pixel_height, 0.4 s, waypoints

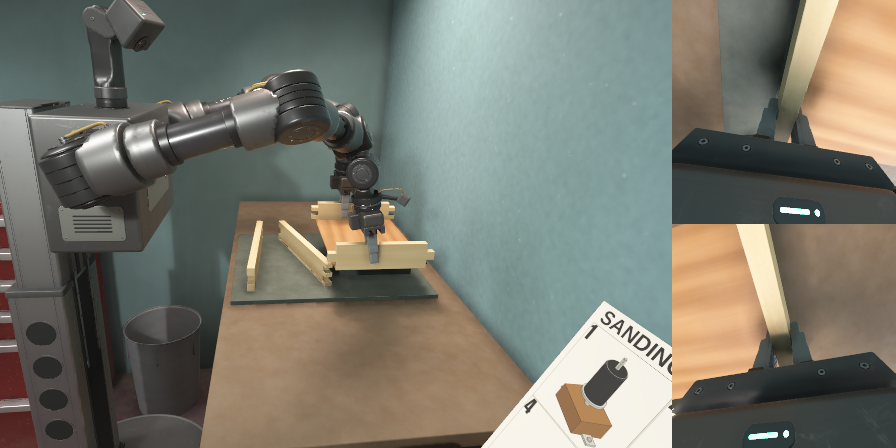R 108 408 975, 17 99 1, 16 -1 -99, 18. L 45 406 1307, 0 100 2, 17 2 -99, 19. Base. Camera 538, 2 32 95, 100 -5 0

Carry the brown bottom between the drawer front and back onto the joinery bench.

R350279133502500501482 L324226134497501499481 B500500500
